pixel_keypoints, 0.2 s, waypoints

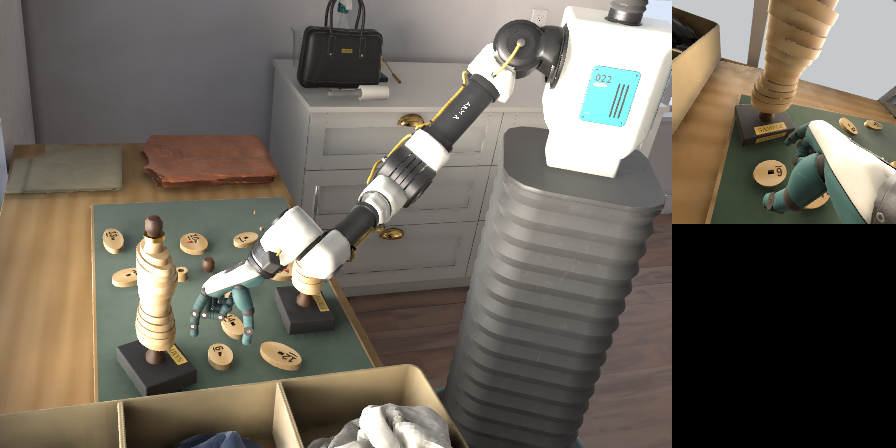R -200 190 1205, -13 96 23, -99 -15 6, 52, tips 15 1 124, 15 93 126, 7 44 74, -10 40 66, -22 39 59. Base. Camera 822, 11 -87 -47

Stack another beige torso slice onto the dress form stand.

R391566500403668500365660500t500503500i500498500m500500500r500500500l501500500 B500500500
